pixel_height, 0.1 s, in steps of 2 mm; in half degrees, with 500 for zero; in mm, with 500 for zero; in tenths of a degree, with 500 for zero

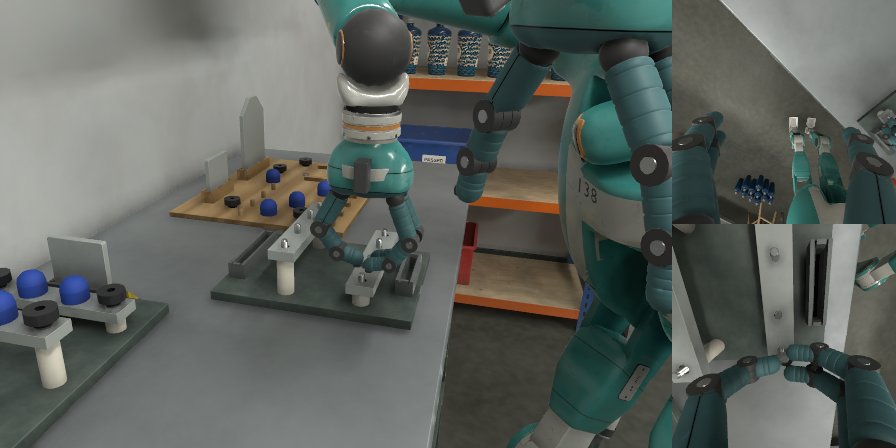R 38 270 562, 0 100 1, 97 0 -26, 4, tips 0 -12 129, 12 10 131, -12 7 130. L 121 104 280, 0 100 0, -42 0 91, 126, tips 0 75 145, 12 -74 147, -12 -74 147. Base. Camera 1180, 1 36 93, 100 -2 0

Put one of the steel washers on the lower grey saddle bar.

R360268453500500500497t500503498i500496498m500501500 B500500500
